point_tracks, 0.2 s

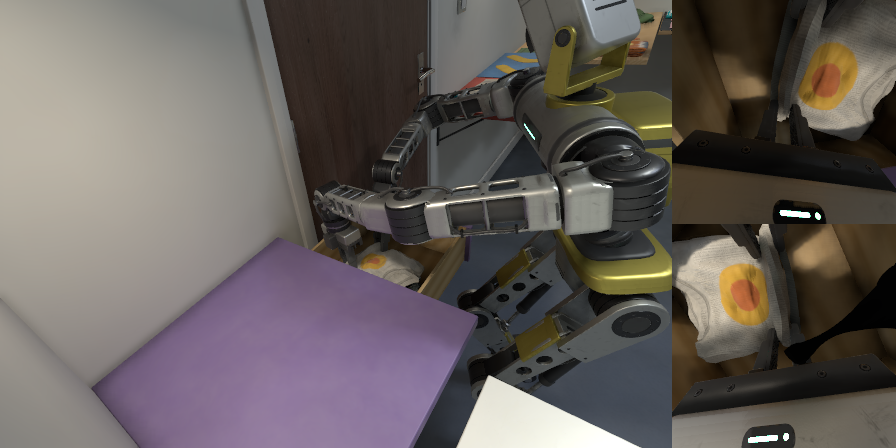R 126 60 1022, -3 95 33, -55 -29 78, 17. L 38 107 981, 25 84 48, 55 28 -79, 17. Base. Camera 719, -15 -80 -58
0: (382.8, 203.4, 0.983)
1: (384.3, 246.7, 1.008)
2: (375.6, 242.3, 1.037)
10: (338.0, 225.3, 0.924)
11: (353.2, 265.2, 0.967)
12: (345.2, 260.2, 0.996)
base: (0.000, 0.000, 0.000)

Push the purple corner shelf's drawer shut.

0: (382.0, 202.5, 0.985)
1: (384.8, 246.5, 1.005)
2: (373.7, 240.9, 1.043)
10: (337.3, 224.5, 0.925)
11: (353.8, 265.1, 0.964)
12: (343.4, 258.6, 1.002)
